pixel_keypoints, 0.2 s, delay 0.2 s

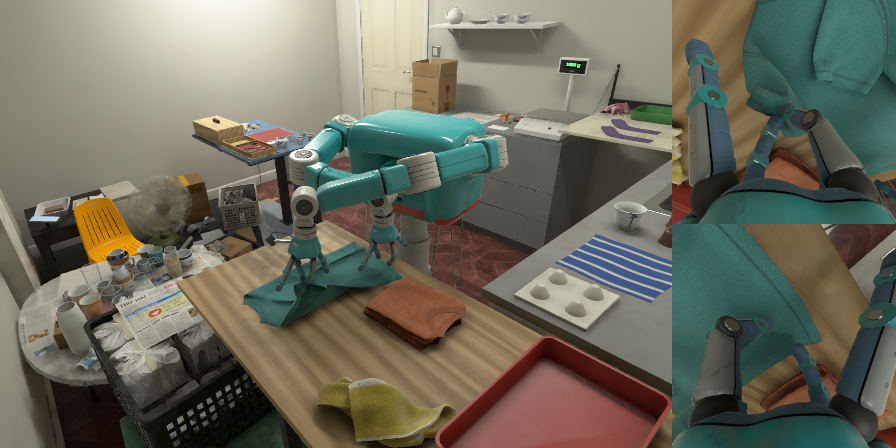R 146 107 1308, 7 88 47, 62 33 -71, 30, tips 0 -22 122, 95 0 109, 0 21 123, -93 0 111. L -83 144 1134, -3 92 39, -67 -31 68, 0, tips 0 4 125, 83 0 119, 0 -8 124, -75 0 122. Base. Camera 760, -7 -88 -46

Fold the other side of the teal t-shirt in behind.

R550508489546556487555563492t500500501i501500500m500500500r498500498 L468518500t500468474i502500499m500541461r500500499 B500500500
